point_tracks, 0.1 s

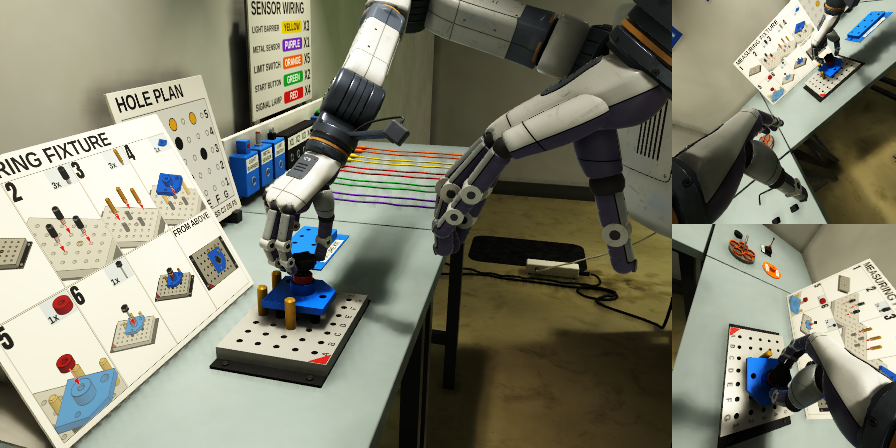R -43 45 828, 1 94 34, -74 24 -63, 40, tips 15 19 124, 24 74 125, 7 74 125, -10 40 63, -22 40 57. L 144 14 448, 0 94 33, 91 14 -40, 96, tips 15 12 123, 21 -106 124, 4 -106 125, -13 -107 122, -28 -104 102. Base. Camera 415, -1 -94 -33
0: (299.8, 169.8, 0.787)
1: (319.5, 250.7, 0.846)
2: (284.9, 262.7, 0.809)
3: (0.015, 0.019, 0.124)
4: (0.024, 0.074, 0.125)
5: (0.007, 0.074, 0.125)
6: (-0.010, 0.040, 0.063)
7: (-0.022, 0.040, 0.057)
10: (552.8, 73.3, 0.408)
11: (621.2, 255.5, 0.424)
12: (455.2, 231.1, 0.471)
13: (0.015, 0.012, 0.123)
14: (0.021, -0.106, 0.124)
15: (0.004, -0.106, 0.125)
16: (-0.013, -0.107, 0.122)
17: (-0.028, -0.104, 0.102)
base: (0.000, 0.000, 0.000)

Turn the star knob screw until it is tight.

0: (299.0, 169.0, 0.786)
1: (314.4, 249.3, 0.849)
2: (288.0, 263.7, 0.803)
4: (0.024, 0.073, 0.125)
6: (-0.010, 0.040, 0.065)
7: (-0.022, 0.040, 0.058)
10: (552.8, 73.9, 0.407)
11: (621.3, 256.2, 0.424)
12: (455.3, 231.8, 0.471)
